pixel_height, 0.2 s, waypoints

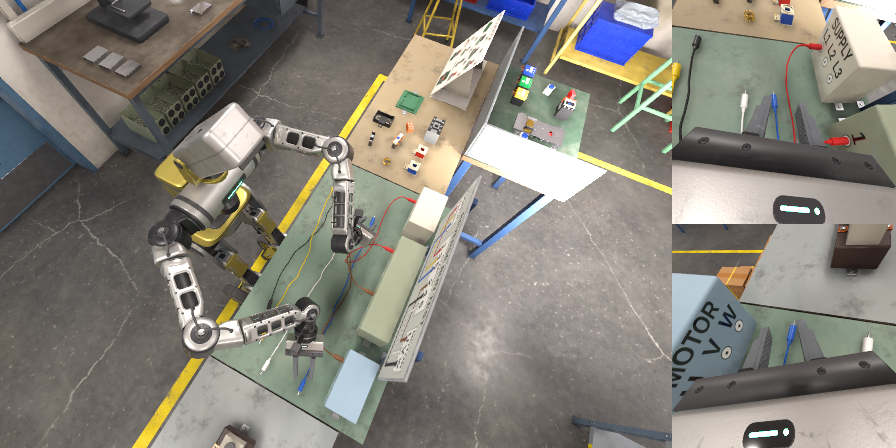R -43 1069 2, -4 57 -82, -100 0 5, 36. L 177 1042 506, 52 57 64, 78 -1 -63, 35. Base. Camera 1154, 5 90 43, 100 -5 0

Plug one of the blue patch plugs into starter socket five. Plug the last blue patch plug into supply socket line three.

R301377076500517500500 L370216103500481501500 B500500500
